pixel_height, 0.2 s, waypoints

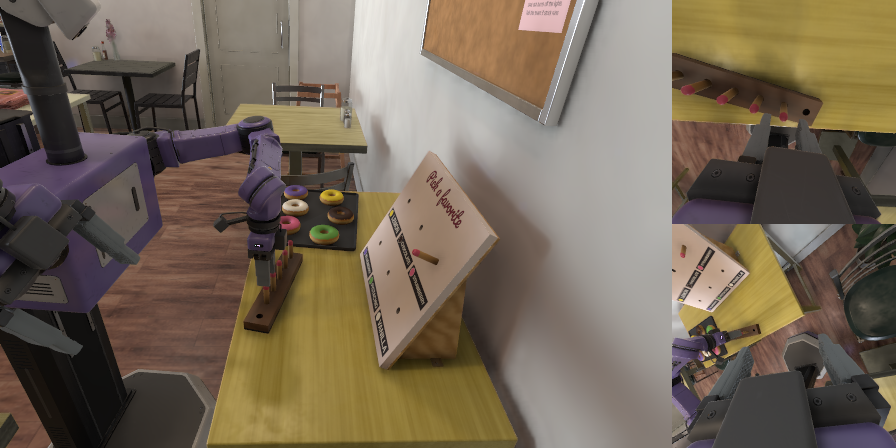R -238 286 320, 38 88 30, -24 40 -88, 94. L -129 550 712, 0 100 -1, -7 -1 -100, 37. Camera 658, 3 50 87, 100 -5 0

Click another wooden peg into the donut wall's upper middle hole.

R094295372 L265284075500500498491
